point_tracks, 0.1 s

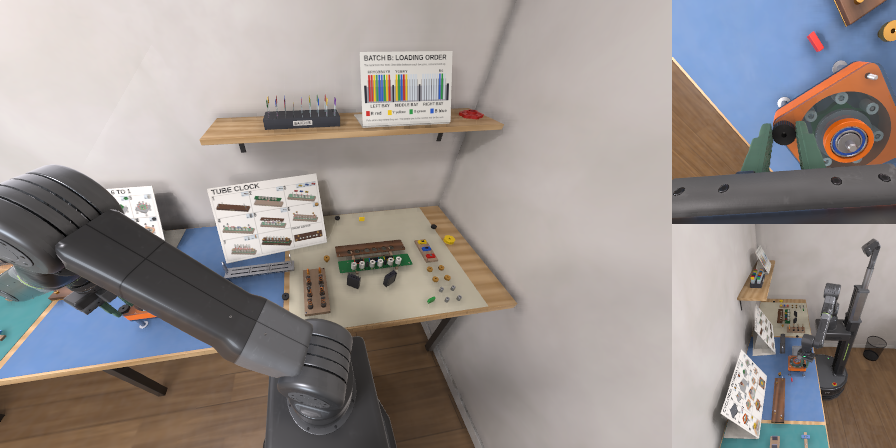R -619 243 649, 0 76 65, 35 -61 71, 25. Base. Head -9 41. Camera 723, 0 -75 -66
0: (92.3, 282.7, 0.571)
1: (113.4, 313.7, 0.633)
2: (129.2, 300.1, 0.665)
base: (0.000, 0.000, 0.000)
head: (-0.149, 0.722)

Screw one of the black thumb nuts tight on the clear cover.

0: (92.1, 282.8, 0.570)
1: (113.8, 312.6, 0.636)
2: (128.6, 301.5, 0.662)
